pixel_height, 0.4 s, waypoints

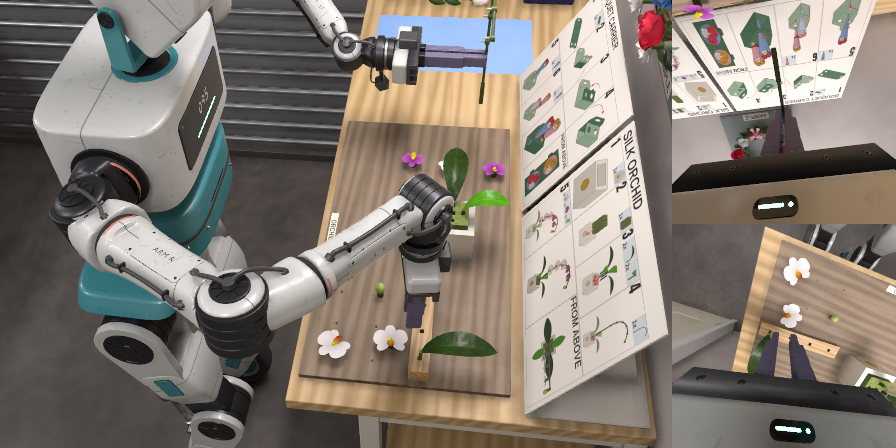R 65 1028 703, -5 100 -1, -4 1 100, 20. L 228 934 1227, 99 0 -15, 15 1 99, 4. Base. Camera 1149, -4 75 66, 100 6 0

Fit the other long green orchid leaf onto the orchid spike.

R414338097501520500500 L479058214500500500496 B500500500
